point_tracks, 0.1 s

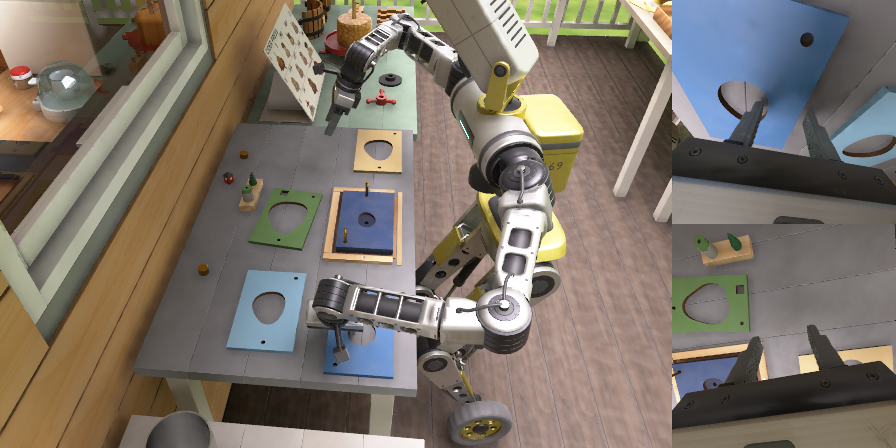R -17 -271 1470, -36 68 63, 2 -67 74, 58. L 4 221 1147, 5 43 90, -100 -5 8, 53. Base. Camera 956, -2 -74 -67
0: (345.5, 86.0, 1.394)
1: (328.4, 131.2, 1.441)
2: (329.3, 115.8, 1.499)
10: (334.1, 311.4, 1.039)
11: (320.0, 326.0, 1.150)
12: (354.1, 328.4, 1.144)
base: (0.000, 0.000, 0.000)

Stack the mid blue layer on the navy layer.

10: (334.6, 313.1, 1.042)
11: (320.6, 327.5, 1.154)
12: (354.6, 329.9, 1.148)
